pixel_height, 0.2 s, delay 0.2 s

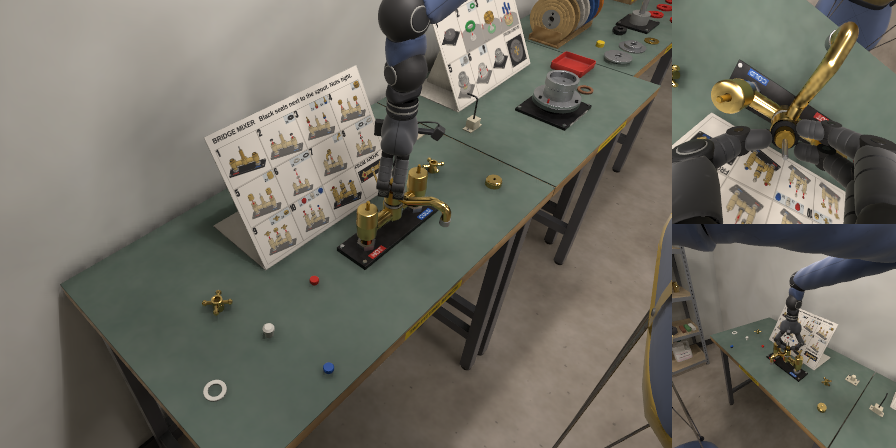R 122 714 876, 0 100 0, -25 0 -97, 26, tips 0 -26 158, 15 24 160, -15 23 160. Camera 844, 0 69 73, 100 0 0

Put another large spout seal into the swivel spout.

R394186125500500500498t500500500i500500500m500500500
